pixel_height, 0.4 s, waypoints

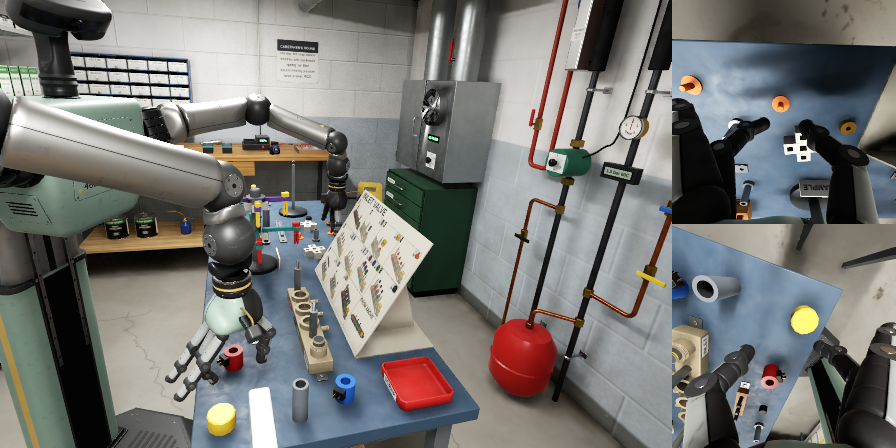R -146 459 529, 1 100 0, -79 1 -61, 69, tips 0 -44 145, 23 101 131, 0 42 146, -23 101 131. L 18 488 1268, -1 100 -1, 21 0 -98, 33, tips 0 27 145, 23 -100 131, 0 -24 146, -23 -100 131. Base. Camera 564, 2 35 94, 100 -5 0

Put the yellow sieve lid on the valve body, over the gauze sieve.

R218392068500449500501t500500500i500502498m500500500r500502498 L334228076500500500501t500501500i500497497m500500500r500497497 B500500500
